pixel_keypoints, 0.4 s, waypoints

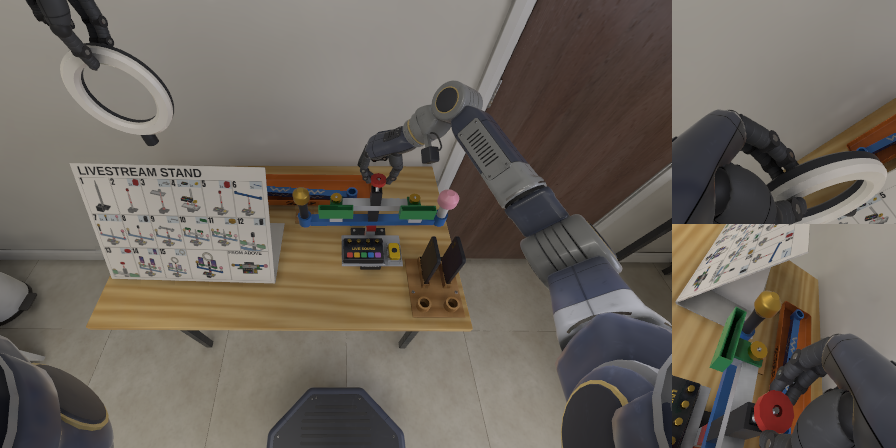R 99 -110 712, -1 56 83, -97 -22 14, 29, tips 14 22 124, 24 67 125, 6 64 126, -10 43 56, -22 42 51. L -363 -258 453, 0 57 82, 1 82 -57, 16, tips 16 -29 125, 25 -60 126, 7 -60 125, -10 -43 56, -22 -42 51. Base. Head 0 55. Camera 804, 0 -57 -82

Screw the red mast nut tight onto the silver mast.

R547375515547436514534432511t502510498i499494499m500495498r500500500l501499500 L194113500257249509264238491t505471489i496519492m499511495r500501500l501500500 B500500500
